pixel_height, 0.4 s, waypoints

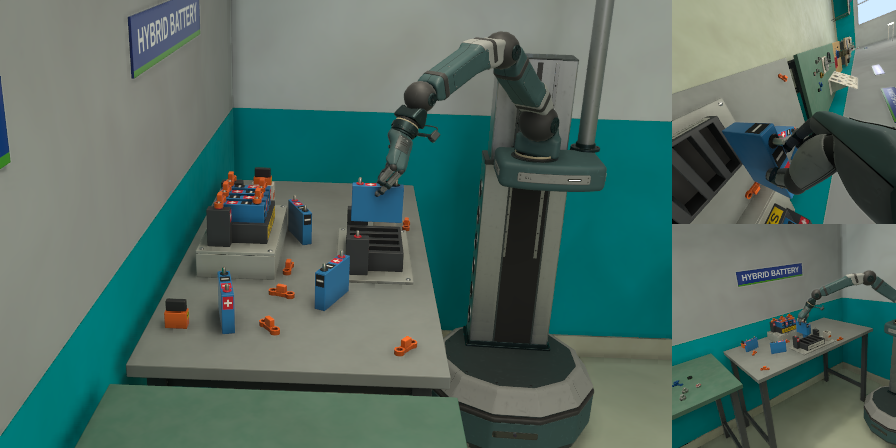R 116 584 1827, -50 85 17, -3 18 -98, 11, tips 17 28 124, 17 64 126, 6 45 64. Base. Camera 798, 1 35 94, 100 -3 0

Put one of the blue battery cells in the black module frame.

R376212149501499500489t503532487i504469485m500500500
